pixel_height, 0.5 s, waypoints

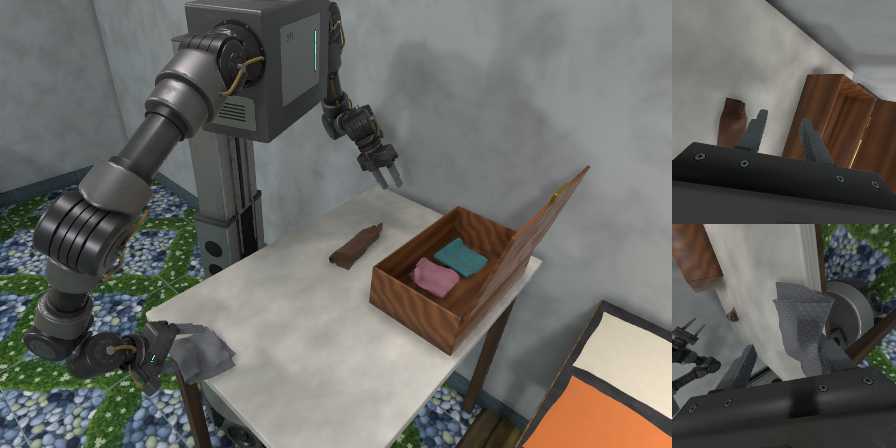R -290 773 624, 57 58 59, -40 82 -42, 80. L 193 641 1150, 53 84 -9, 69 -49 -54, 45. Base. Camera 822, 2 57 82, 100 -4 0

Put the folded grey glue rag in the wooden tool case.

R195343048500499500497 L390183181 B500500500
